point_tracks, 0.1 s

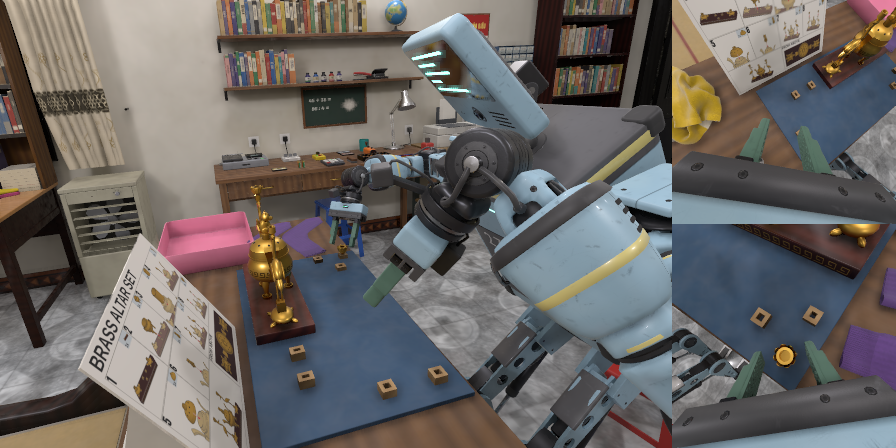R 19 55 1223, -20 97 -14, -88 -11 46, 57. L 60 82 519, -46 70 55, 47 -33 82, 40. Base. Camera 533, -5 -94 -34
0: (348.8, 203.5, 1.240)
1: (352.4, 242.6, 1.206)
2: (330.4, 239.2, 1.241)
10: (436.0, 221.5, 0.453)
11: (389.1, 275.4, 0.544)
12: (371.8, 296.6, 0.494)
base: (0.000, 0.000, 0.000)

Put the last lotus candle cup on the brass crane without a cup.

0: (348.4, 208.0, 1.240)
1: (351.9, 247.2, 1.207)
2: (329.9, 243.6, 1.242)
